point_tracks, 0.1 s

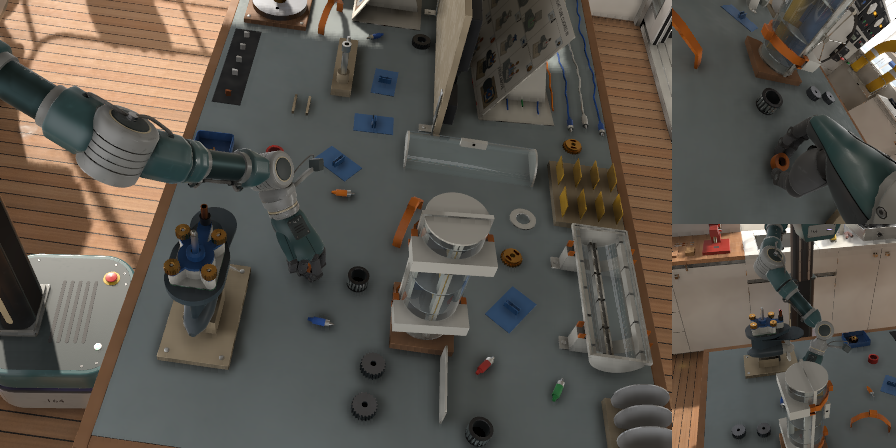R -61 85 1397, -8 64 77, 64 62 -45, 19, tips 14 29 124, 24 61 126, 7 64 124, -10 40 64, -21 40 57. Camera 1163, 9 -62 -78
0: (307.6, 227.6, 1.305)
1: (298.5, 259.3, 1.405)
2: (310.6, 271.9, 1.388)
3: (0.014, 0.029, 0.124)
4: (0.024, 0.061, 0.126)
5: (0.007, 0.064, 0.124)
6: (-0.010, 0.040, 0.064)
7: (-0.021, 0.040, 0.057)

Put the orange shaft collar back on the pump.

0: (307.5, 223.3, 1.294)
1: (300.7, 258.0, 1.392)
2: (308.2, 265.7, 1.381)
3: (0.016, 0.038, 0.122)
4: (0.023, 0.053, 0.124)
5: (0.007, 0.060, 0.123)
6: (-0.010, 0.040, 0.061)
7: (-0.021, 0.040, 0.055)
